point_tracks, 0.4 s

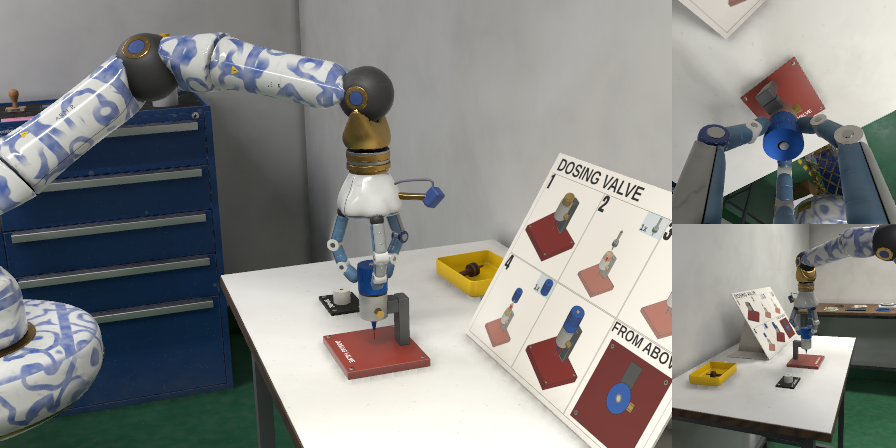R 51 70 1201, 5 96 28, -75 22 -62, 35, tips 0 -26 146, 22 12 145, -22 14 146. Camera 1351, -4 -96 -28
0: (368.5, 189.8, 1.167)
1: (385.5, 267.9, 1.218)
2: (357.0, 277.8, 1.184)
3: (0.000, -0.026, 0.146)
4: (0.022, 0.012, 0.145)
5: (-0.022, 0.014, 0.146)

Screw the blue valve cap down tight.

0: (368.2, 189.2, 1.168)
1: (383.7, 269.7, 1.209)
2: (358.2, 274.7, 1.194)
3: (0.000, 0.000, 0.134)
4: (-0.009, -0.003, 0.126)
5: (0.007, -0.008, 0.126)
